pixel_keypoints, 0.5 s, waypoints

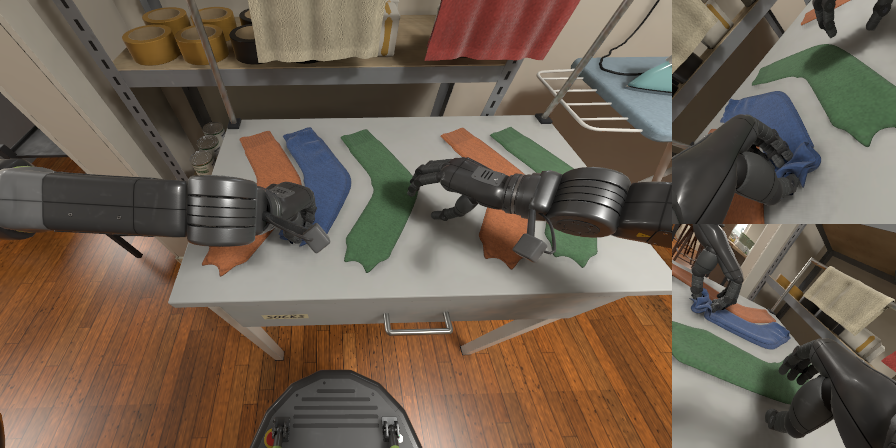R 171 -42 502, -35 27 90, -68 -73 -4, 47, tips 15 16 125, 21 78 125, 4 78 125, -12 78 122, -28 80 110. L -64 10 498, 2 53 85, -38 79 -48, 16, tips 15 -29 125, 21 -61 126, 4 -60 125, -12 -58 122, -28 -60 109. Base. Head 0 46. Camera 1252, 0 -57 -82

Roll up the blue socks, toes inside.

R640425500600485500577447500t500500500i500501500m500500500r500499500l500500500 L458441514465509518469496502t500488499i500512499m500509500r500512499l501510500 B500499500
